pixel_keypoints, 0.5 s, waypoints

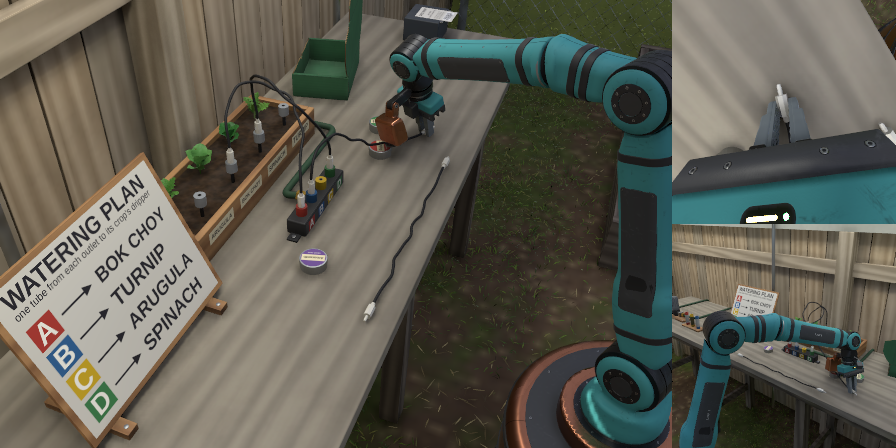R 224 -236 1722, 23 61 76, 66 48 -58, 13. Camera 1778, 0 -77 -64

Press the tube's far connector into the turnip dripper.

R565258477550325461554331465
